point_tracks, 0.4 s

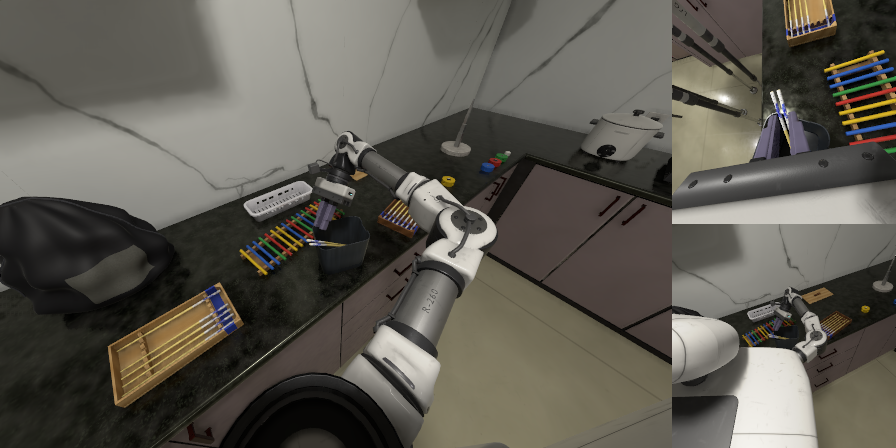R -42 0 628, -36 93 12, -74 -36 58, 14. Base. Head -14 43. Camera 1478, 0 -73 -68
0: (335.3, 182.5, 0.614)
1: (324.3, 225.2, 0.619)
2: (315.9, 220.9, 0.638)
base: (0.000, 0.000, 0.000)
head: (-0.239, 0.749)

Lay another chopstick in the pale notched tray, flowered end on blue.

0: (323.2, 190.2, 0.623)
1: (317.6, 233.5, 0.614)
2: (308.5, 230.7, 0.633)
